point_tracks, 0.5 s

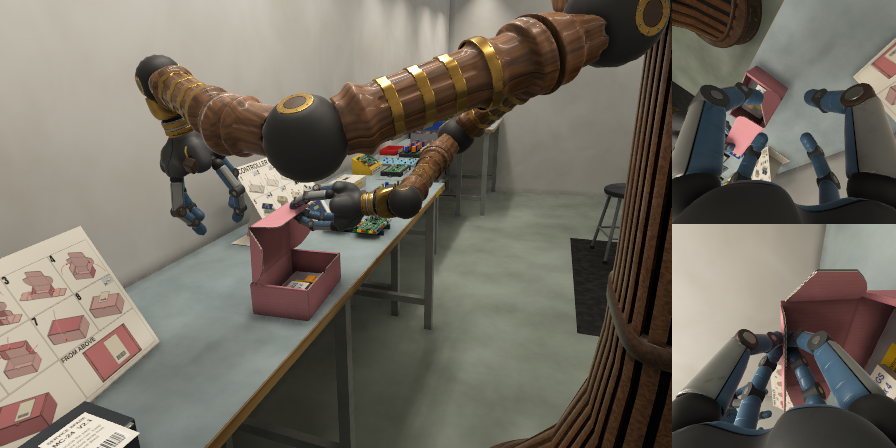R -99 -40 1256, -94 5 35, -12 89 -45, 5, tips 0 -13 179, 12 0 179, 1 11 178, -12 -1 178. L -246 -22 1002, 25 85 46, -46 52 -72, 84, tips 0 52 179, 52 0 179, 0 -52 179, -52 0 179. Base. Camera 1362, -4 -95 -31
0: (340.4, 204.8, 1.215)
1: (297.6, 203.4, 1.262)
2: (296.1, 211.8, 1.251)
3: (0.000, -0.013, 0.179)
4: (0.012, 0.000, 0.179)
5: (0.001, 0.011, 0.178)
6: (-0.012, -0.001, 0.178)
10: (193.5, 159.7, 0.946)
11: (199.3, 225.8, 0.965)
12: (231.1, 200.3, 1.039)
13: (0.000, 0.052, 0.179)
14: (0.052, 0.000, 0.179)
15: (0.000, -0.052, 0.179)
16: (-0.052, 0.000, 0.179)
base: (0.000, 0.000, 0.000)

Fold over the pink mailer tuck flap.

0: (339.9, 229.4, 1.236)
1: (298.1, 214.3, 1.269)
2: (295.3, 220.9, 1.261)
3: (0.000, -0.004, 0.174)
4: (0.000, -0.002, 0.173)
5: (0.000, -0.001, 0.171)
6: (-0.003, 0.002, 0.173)
10: (204.1, 162.2, 0.987)
11: (218.0, 224.7, 1.004)
12: (241.3, 198.3, 1.082)
14: (0.052, 0.000, 0.178)
